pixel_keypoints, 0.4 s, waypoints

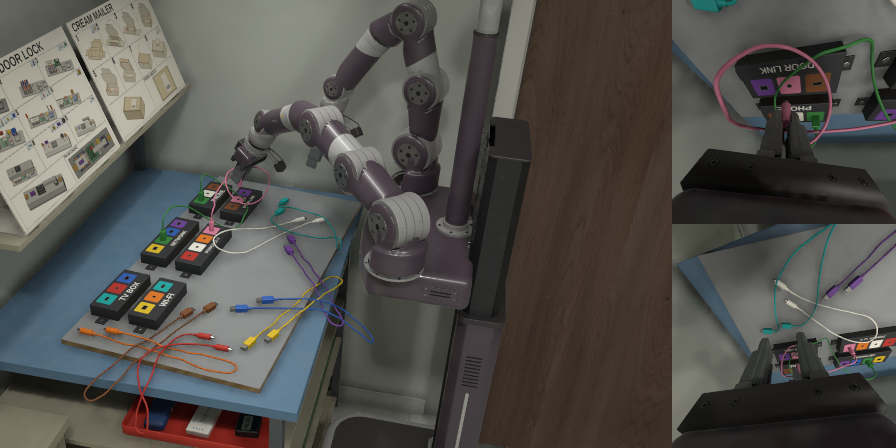R -59 -175 1997, -30 78 55, -27 48 -83, 36. L -275 -134 2077, -44 58 68, -59 38 -71, 12. Base. Camera 1074, 6 -86 -51

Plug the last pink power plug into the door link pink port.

R490346500480396500474409500 L418388500399432502405427499 B500500500
